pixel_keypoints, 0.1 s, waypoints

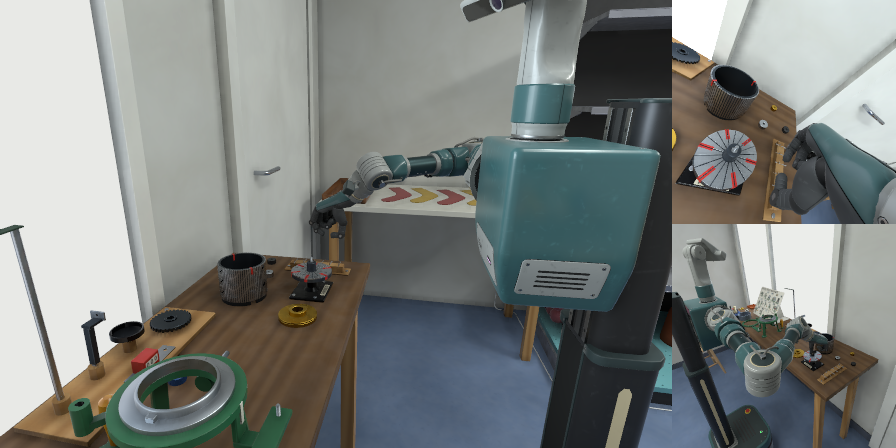R -24 36 1049, -9 94 34, -89 -22 39, 9, tips 17 28 106, 18 60 108, 6 43 75, -10 40 66, -21 39 60. Base. Camera 469, 0 -96 -29

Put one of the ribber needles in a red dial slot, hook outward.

R495453509495518509488516506t500501500i501497500m500500500r500500500l500500500 B499500500
